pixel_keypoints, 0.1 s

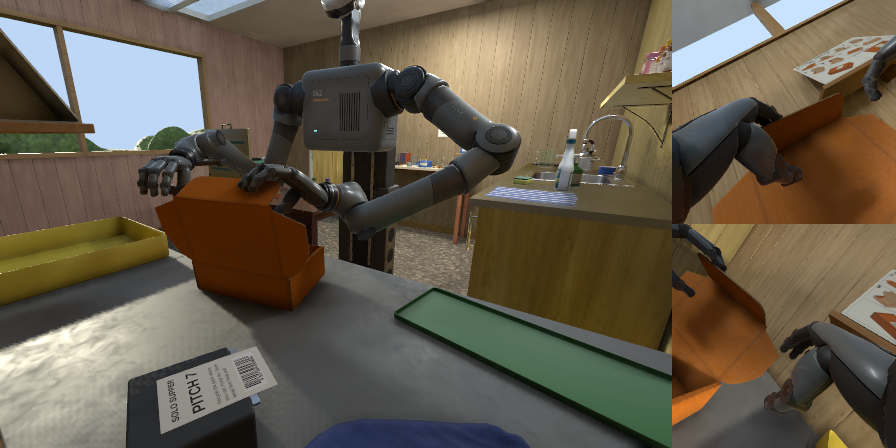R -382 -60 702, 2 94 -33, 4 -33 -94, 71, tips 17 3 123, 28 91 124, 6 91 125, -17 91 121. L -153 -42 588, -75 52 -41, 30 82 49, 61, tips 17 -9 124, 27 -87 125, 6 -85 125, -16 -85 121. Base. Camera 339, 1 -96 -27

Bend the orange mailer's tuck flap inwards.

R342392499343472504323446494t500500500i500500500m500500500r500500500 L469425508433494515415454524t500501500i499508500m500501500r500500500 B500500500
